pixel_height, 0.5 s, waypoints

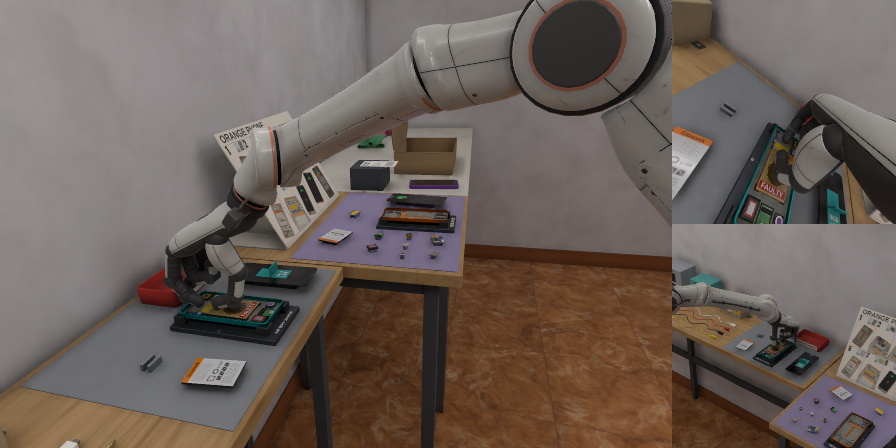R -234 385 654, -2 100 1, -96 -3 28, 4, tips 25 47 155, 26 84 157, 9 61 91, -14 58 82, -31 59 74. Camera 409, -2 35 94, 100 5 0

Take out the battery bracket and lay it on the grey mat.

R199301045501500499496t502517492i503484491m500503498r499503497l500501498
